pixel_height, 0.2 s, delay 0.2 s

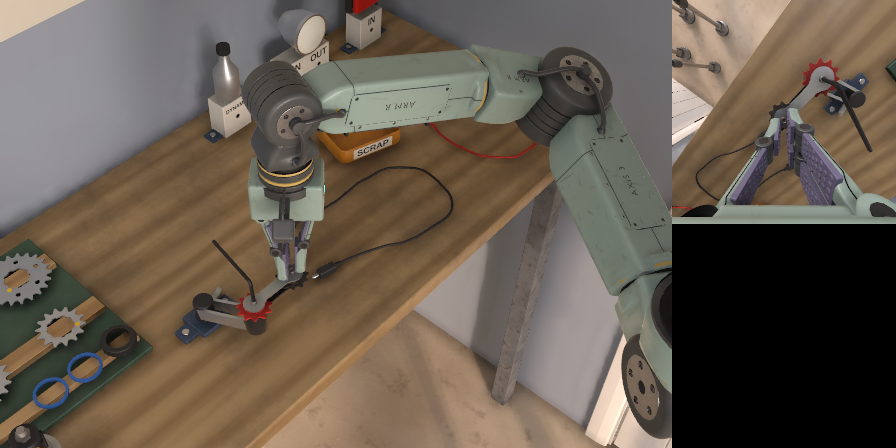R -57 841 740, 0 100 0, -100 0 2, 7. Camera 940, 0 72 69, 100 0 0

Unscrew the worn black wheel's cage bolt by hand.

R286259099500393501493
